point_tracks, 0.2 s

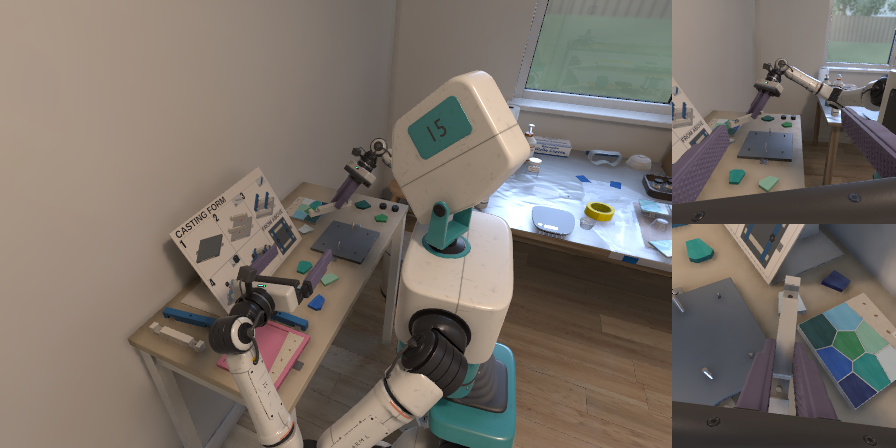R 2 -77 1445, -60 78 15, -47 -50 73, 19. L -82 68 867, 37 -47 80, 92 4 -40, 128. Base. Camera 844, 0 -82 -57
0: (355.0, 176.9, 1.427)
1: (338.0, 205.0, 1.431)
2: (333.0, 200.2, 1.459)
10: (271.9, 285.2, 0.771)
11: (328.6, 255.8, 0.838)
12: (270.6, 250.8, 0.896)
base: (0.000, 0.000, 0.000)

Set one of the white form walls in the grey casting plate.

0: (351.5, 178.3, 1.418)
1: (336.2, 207.3, 1.418)
2: (332.7, 205.0, 1.430)
10: (271.8, 285.2, 0.771)
11: (328.5, 255.8, 0.838)
12: (270.6, 250.8, 0.896)
